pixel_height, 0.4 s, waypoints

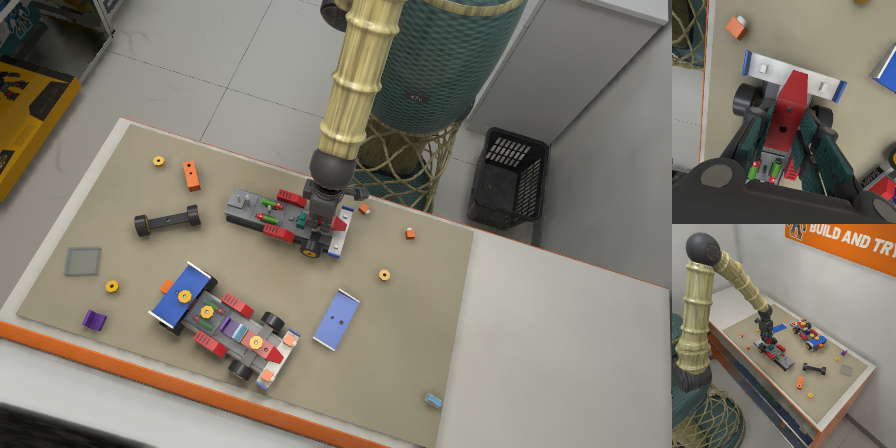R 73 970 450, -1 100 1, -28 1 -96, 31. Base. Camera 1083, 10 91 41, 99 -11 0

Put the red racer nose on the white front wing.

R321217104500500500490 B500500500
